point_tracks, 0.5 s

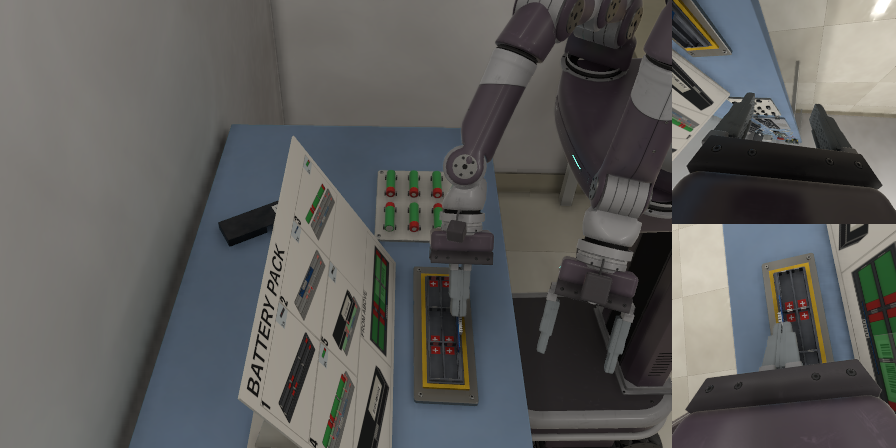R 194 132 1059, -2 99 11, -100 -3 8, 0. L 327 174 907, -22 97 12, 92 24 -30, 78. Camera 896, -4 -71 -70
0: (460.5, 231.2, 1.046)
1: (463.8, 306.5, 1.058)
2: (450.9, 306.0, 1.060)
10: (598.6, 266.6, 0.892)
11: (613.0, 362.4, 0.892)
12: (538.7, 340.6, 0.922)

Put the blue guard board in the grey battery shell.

0: (461.9, 234.3, 1.048)
1: (465.2, 309.4, 1.060)
2: (452.5, 308.9, 1.062)
10: (598.7, 266.5, 0.892)
11: (613.1, 362.3, 0.892)
12: (538.8, 340.5, 0.922)
